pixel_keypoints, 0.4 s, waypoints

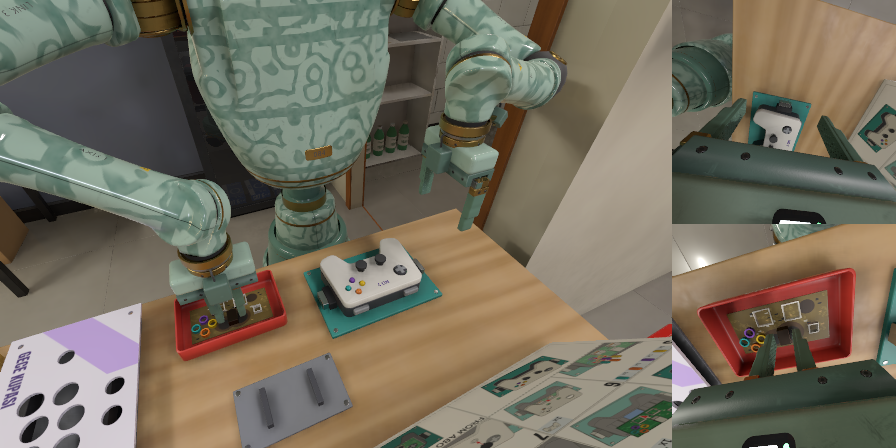R -175 143 534, 2 76 65, 92 -26 28, 24. L 185 -34 553, 1 76 65, 38 59 -71, 100. Base. Camera 1302, -2 -76 -65

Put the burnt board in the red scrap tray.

R358488382352594387409568412 L623371500 B500500500
